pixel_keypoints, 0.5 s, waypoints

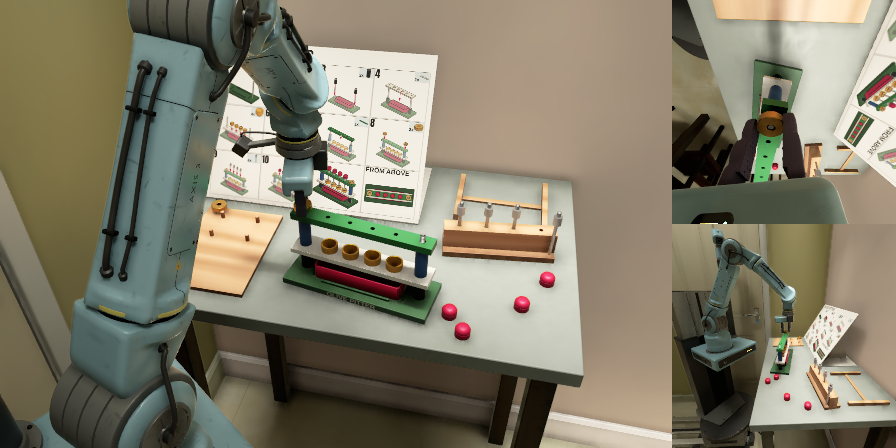R -54 -44 1012, 3 79 62, 1 -62 79, 28. Base. Camera 736, -3 -79 -62

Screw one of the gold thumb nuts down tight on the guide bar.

R469365494468465510479460479 B500500500
